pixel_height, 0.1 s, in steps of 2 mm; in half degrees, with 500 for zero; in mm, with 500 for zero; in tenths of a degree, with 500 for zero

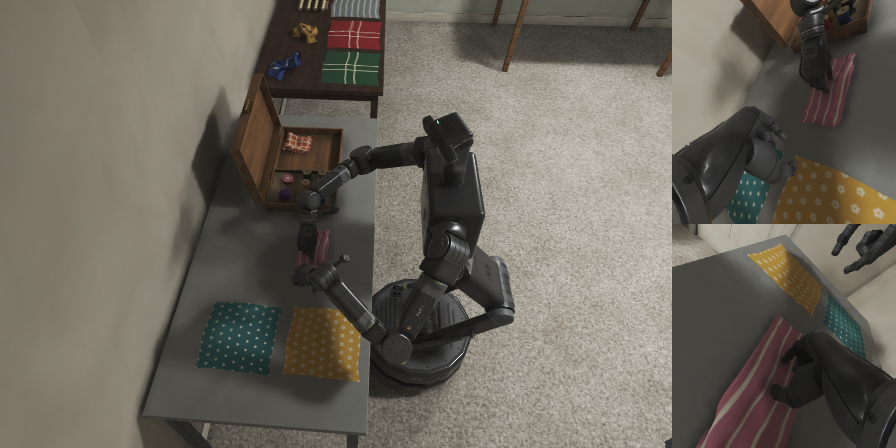R -115 1514 1060, 0 100 1, -6 1 -100, 22, tips 15 21 124, 15 72 125, 6 43 74, -10 40 66, -22 39 59. L -113 1383 833, 0 100 0, 66 0 -75, 23, tips 15 -20 124, 15 -73 125, 6 -44 74, -9 -40 66, -21 -39 60. Base. Camera 2336, -1 78 62, 100 2 0

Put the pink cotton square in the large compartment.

R312252410500500500501t500500500i499500500m500500500r500499500l500500500 L309284476500500500500t500500500i500500500m500500500r500500500l500500500 B500500500
